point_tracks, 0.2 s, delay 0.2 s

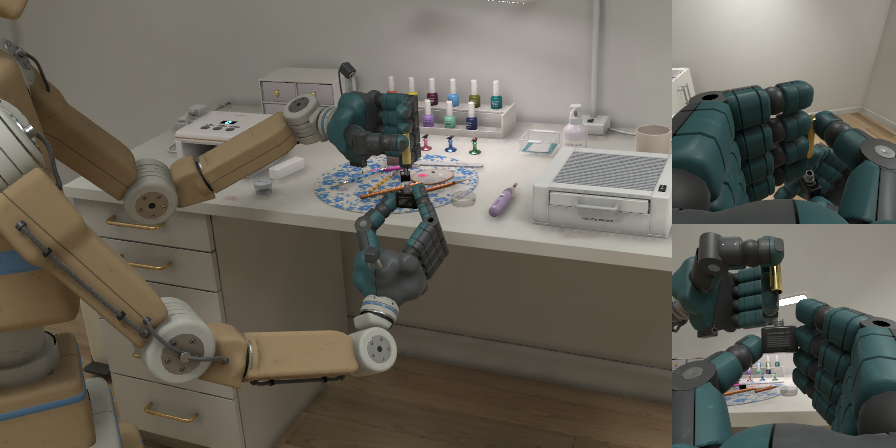R 125 -26 1570, 28 -86 42, 92 12 -36, 31, tips 0 -35 180, 43 22 183, 14 22 183, -14 22 183, -43 22 183. L 131 -149 1564, 70 18 -69, -71 30 -64, 4, tips 0 45 180, 43 15 161, 14 15 161, -14 15 161, -43 15 161. Camera 719, -9 -91 -40
0: (390.2, 270.0, 1.520)
1: (394.2, 205.8, 1.580)
2: (422.8, 209.4, 1.561)
3: (0.000, -0.035, 0.180)
4: (0.043, 0.022, 0.183)
5: (0.014, 0.022, 0.183)
6: (-0.014, 0.022, 0.183)
7: (-0.043, 0.022, 0.183)
10: (361.5, 127.0, 1.647)
11: (407.9, 136.7, 1.556)
12: (417.2, 133.4, 1.572)
13: (0.000, 0.045, 0.180)
14: (0.043, 0.015, 0.161)
15: (0.014, 0.015, 0.161)
16: (-0.014, 0.015, 0.161)
17: (-0.043, 0.015, 0.161)

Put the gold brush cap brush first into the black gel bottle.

0: (390.2, 269.9, 1.520)
1: (398.4, 206.3, 1.577)
2: (418.5, 208.8, 1.564)
3: (0.000, -0.019, 0.176)
4: (0.043, 0.015, 0.181)
5: (0.014, 0.012, 0.179)
6: (-0.014, 0.015, 0.181)
7: (-0.043, 0.015, 0.181)
10: (361.1, 131.2, 1.642)
11: (408.7, 142.0, 1.553)
12: (416.4, 139.2, 1.566)
13: (0.000, 0.035, 0.179)
14: (0.043, 0.017, 0.159)
15: (0.014, 0.018, 0.158)
16: (-0.014, 0.018, 0.158)
17: (-0.043, 0.017, 0.159)
